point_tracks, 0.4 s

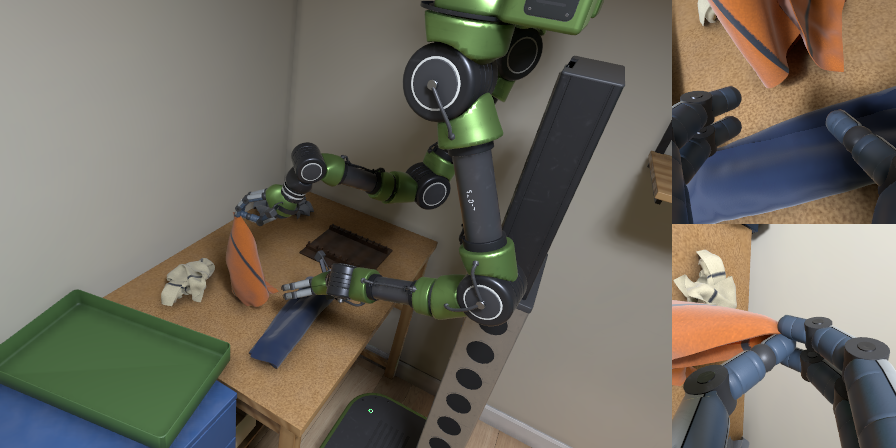R -241 -28 1153, -91 25 33, -38 -83 -41, 0, tips 0 0 144, 12 4 146, -12 1 146. L -108 177 1227, -76 22 61, 61 -8 79, 60, tips 0 39 146, 12 -38 146, -12 -38 146. Base. Camera 939, 13 -84 -52
0: (282.0, 199.6, 1.113)
1: (243.2, 215.5, 1.157)
2: (239.5, 209.0, 1.149)
3: (0.000, 0.000, 0.144)
4: (0.012, 0.004, 0.146)
5: (-0.012, 0.001, 0.146)
10: (328.7, 281.6, 1.154)
11: (305.2, 285.1, 1.259)
12: (285.4, 290.6, 1.195)
13: (0.000, 0.039, 0.146)
14: (0.012, -0.038, 0.146)
15: (-0.012, -0.038, 0.146)
base: (0.000, 0.000, 0.000)

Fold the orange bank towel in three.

0: (282.0, 199.6, 1.113)
1: (243.2, 215.6, 1.157)
2: (239.5, 208.9, 1.149)
3: (0.000, 0.019, 0.131)
4: (0.012, -0.011, 0.138)
5: (-0.012, -0.016, 0.136)
10: (328.7, 281.6, 1.154)
11: (305.3, 285.1, 1.259)
12: (285.4, 290.6, 1.195)
